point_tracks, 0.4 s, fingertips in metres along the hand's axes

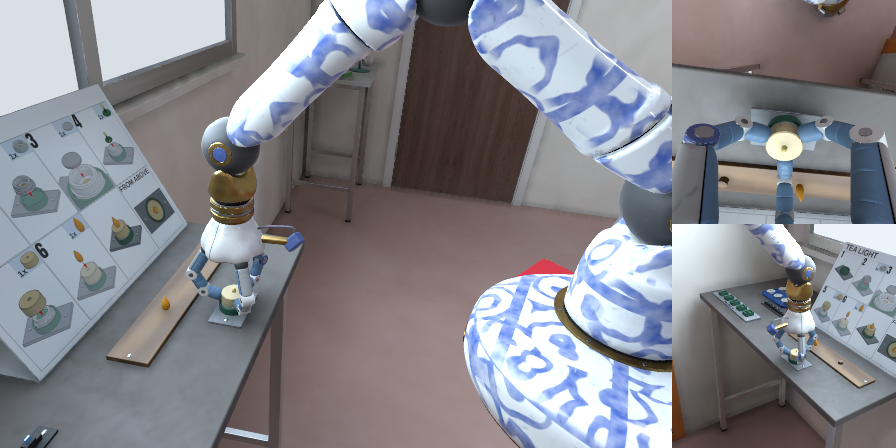R -158 117 738, -9 87 48, -53 37 -76, 32, tips 0 -24 131, 21 12 131, -20 13 131. Camera 487, 8 -87 -48
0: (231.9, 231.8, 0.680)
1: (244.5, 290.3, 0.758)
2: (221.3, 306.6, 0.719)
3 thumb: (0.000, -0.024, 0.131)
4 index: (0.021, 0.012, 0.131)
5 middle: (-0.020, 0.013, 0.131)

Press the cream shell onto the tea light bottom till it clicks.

0: (232.1, 232.0, 0.681)
1: (245.5, 289.8, 0.760)
2: (220.7, 307.4, 0.718)
3 thumb: (0.000, -0.026, 0.131)
4 index: (0.023, 0.013, 0.132)
5 middle: (-0.023, 0.014, 0.132)
